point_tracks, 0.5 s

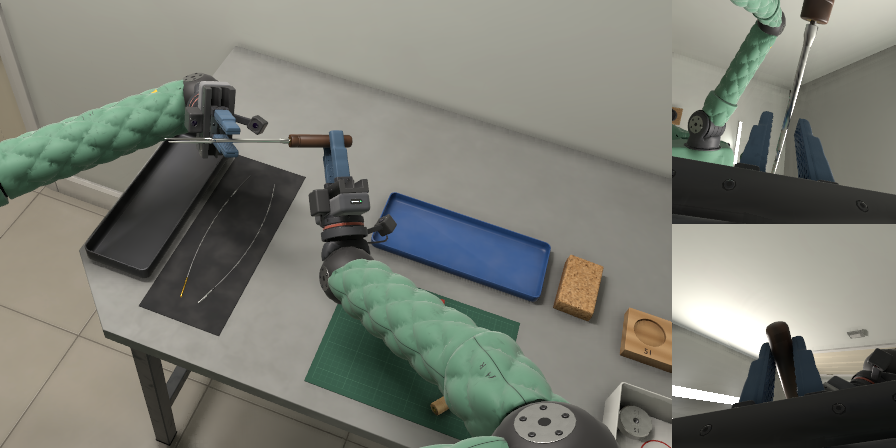R -4 -126 1089, -12 -98 15, -38 18 91, 18. L -152 -121 1030, 37 43 -83, 13 -90 -41, 24. Camera 1018, 9 -62 -78
0: (341.4, 217.3, 1.070)
1: (336.9, 136.7, 1.071)
2: (327.6, 144.0, 1.106)
10: (211.0, 114.4, 1.129)
11: (230.8, 124.8, 1.021)
12: (228.7, 153.5, 1.039)

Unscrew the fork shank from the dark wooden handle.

0: (341.4, 217.1, 1.070)
1: (334.7, 138.3, 1.079)
2: (329.8, 142.1, 1.098)
10: (217.2, 70.6, 1.072)
11: (232.4, 130.9, 1.008)
12: (226.0, 146.8, 1.045)
